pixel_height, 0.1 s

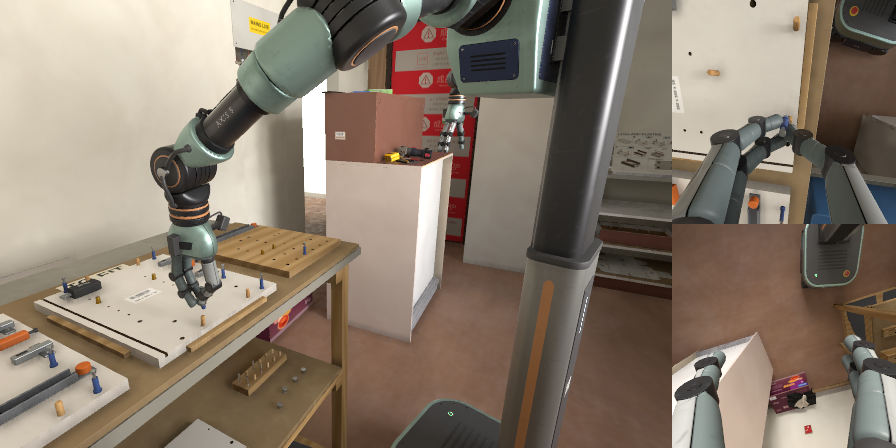R 424 113 1348, 0 100 0, -68 0 -73, 126, tips 0 -75 146, 12 74 147, -12 74 147. L -241 306 575, -6 99 12, 88 11 -46, 0, tips 0 6 145, 12 -9 147, -12 -4 146. Base. Camera 393, 0 29 96, 100 0 0

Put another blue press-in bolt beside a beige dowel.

R452146280 L181310080500500501501t500498500i500504498m500501500
